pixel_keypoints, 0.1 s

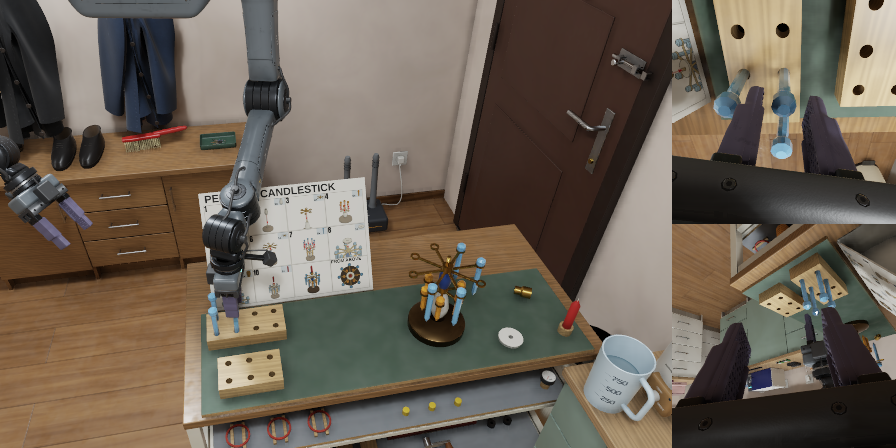R -556 18 1109, 57 75 35, 32 -59 74, 60. L -229 182 1175, -3 78 63, -1 63 -78, 34. Base. Camera 1016, 2 -78 -63

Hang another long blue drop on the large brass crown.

R195447500 L392566505396637505400610505 B500500500
